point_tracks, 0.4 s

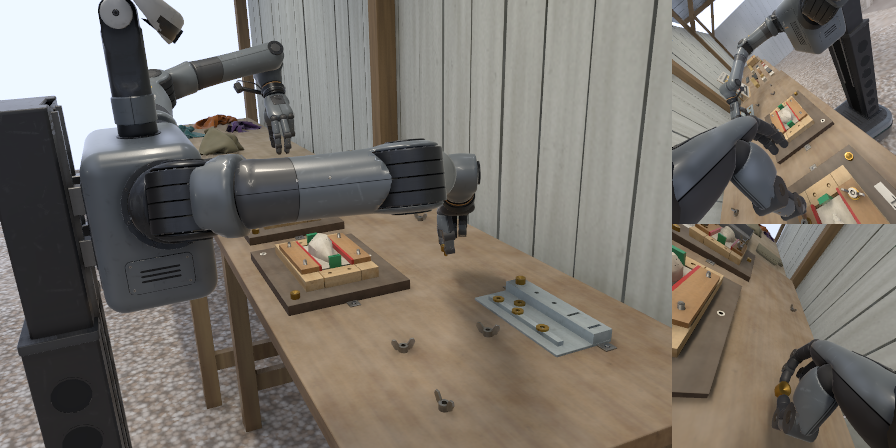R 238 55 1243, 6 94 32, 13 -33 93, 6, tips 17 29 108, 25 59 109, 6 45 64, -13 42 57. L -156 -212 1577, 6 94 32, -36 -28 89, 71, tips 16 -3 123, 27 -90 125, 6 -90 125, -13 -40 66. Base. Camera 542, -6 -94 -32
0: (446.7, 194.9, 1.204)
1: (447.0, 251.3, 1.230)
2: (446.5, 246.7, 1.255)
3: (0.017, 0.029, 0.108)
4: (0.025, 0.059, 0.109)
5: (0.006, 0.045, 0.064)
6: (-0.013, 0.042, 0.057)
10: (273.0, 99.4, 1.538)
11: (272.8, 141.7, 1.617)
12: (281.9, 147.2, 1.536)
13: (0.016, -0.003, 0.123)
14: (0.027, -0.090, 0.125)
15: (0.006, -0.090, 0.125)
16: (-0.013, -0.040, 0.066)
base: (0.000, 0.000, 0.000)

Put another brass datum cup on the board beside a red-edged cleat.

0: (404.5, 186.6, 1.261)
1: (406.0, 240.1, 1.291)
2: (405.1, 237.0, 1.310)
3: (0.018, 0.034, 0.106)
4: (0.025, 0.054, 0.107)
5: (0.006, 0.045, 0.063)
6: (-0.013, 0.042, 0.056)
14: (0.028, -0.090, 0.125)
